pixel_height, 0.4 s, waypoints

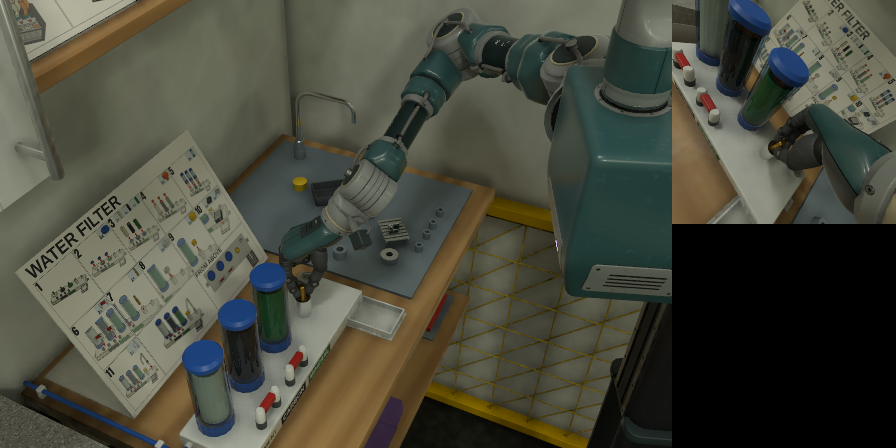R -71 870 881, -4 100 -5, -100 -5 -5, 0, tips 16 38 124, 24 57 126, 6 48 125, -10 43 56, -22 42 51. Base. Camera 962, -1 64 77, 100 2 0

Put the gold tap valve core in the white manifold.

R302283099501502500505t500498500i500503500m500502500r500500500l501499501 B500500500
